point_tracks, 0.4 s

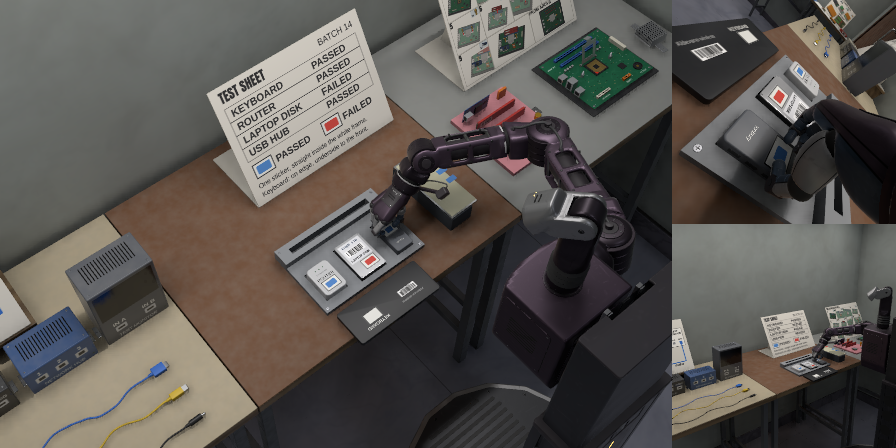R 117 15 1945, -1 59 81, -78 49 -38, 12, tips 14 22 90, 14 57 91, 6 37 62, -8 34 56, -18 33 50. Base. Camera 2430, -2 -57 -82
0: (390.4, 196.8, 1.848)
1: (392.3, 226.1, 1.951)
2: (381.4, 233.2, 1.938)
3: (0.014, 0.022, 0.090)
4: (0.014, 0.057, 0.091)
5: (0.006, 0.037, 0.062)
6: (-0.008, 0.034, 0.056)
7: (-0.018, 0.033, 0.050)
base: (0.000, 0.000, 0.000)

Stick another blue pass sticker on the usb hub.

0: (389.2, 197.9, 1.848)
1: (391.3, 227.1, 1.951)
2: (380.2, 234.3, 1.938)
3: (0.015, 0.022, 0.091)
4: (0.014, 0.058, 0.091)
6: (-0.008, 0.034, 0.055)
